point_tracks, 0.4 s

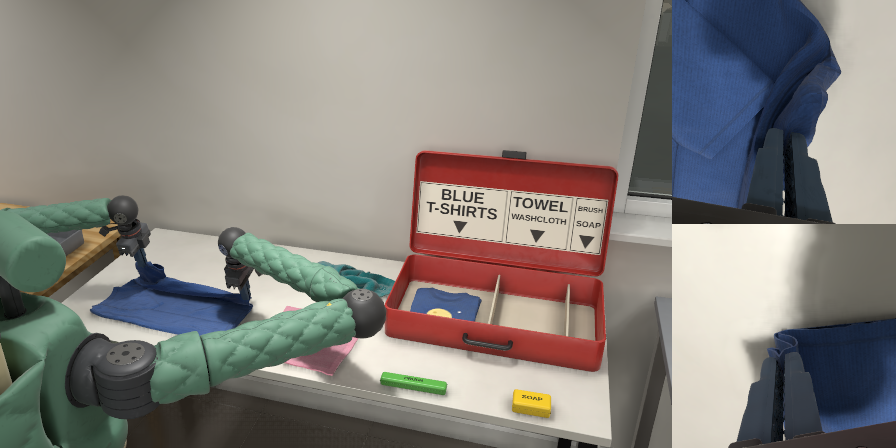R -275 216 2033, 9 78 62, -30 61 -73, 4. L -613 121 2110, 10 78 62, 30 -62 73, 4. Base. Camera 1146, -3 -90 -44
0: (238.0, 264.4, 1.959)
1: (246.7, 291.0, 2.042)
2: (243.5, 296.4, 2.024)
10: (130.5, 232.0, 2.036)
11: (143.4, 258.7, 2.119)
12: (139.5, 263.7, 2.101)
base: (0.000, 0.000, 0.000)

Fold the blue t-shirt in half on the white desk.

0: (234.4, 270.7, 1.942)
1: (244.6, 294.9, 2.031)
2: (241.3, 301.1, 2.014)
10: (122.5, 244.0, 2.005)
11: (137.2, 268.7, 2.093)
12: (133.0, 274.7, 2.075)
